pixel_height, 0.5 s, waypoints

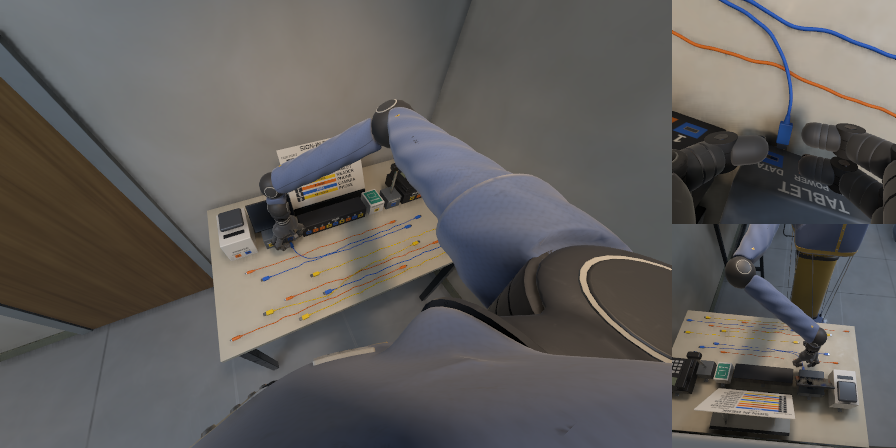R -211 881 576, 1 100 8, -77 6 -63, 26, tips 0 -25 159, 15 24 160, -15 24 160. Base. Camera 939, 0 79 61, 100 0 0

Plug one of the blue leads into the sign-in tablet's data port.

R292246000499504500499t500500500i500500501m500500501
